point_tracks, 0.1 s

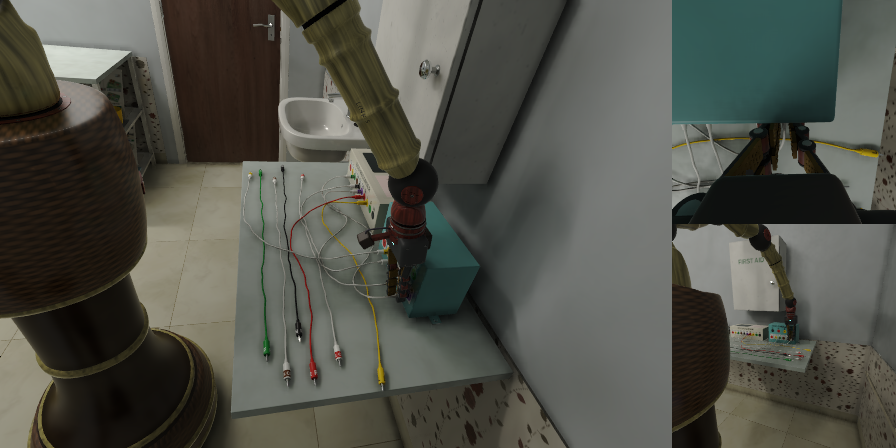R 138 147 739, 3 78 63, 22 61 -77, 11. Base. Camera 604, 11 -79 -60
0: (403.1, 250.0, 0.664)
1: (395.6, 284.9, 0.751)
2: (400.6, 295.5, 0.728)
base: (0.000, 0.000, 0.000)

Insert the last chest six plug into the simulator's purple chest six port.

0: (402.6, 250.5, 0.666)
1: (393.7, 283.8, 0.756)
2: (400.4, 297.8, 0.725)
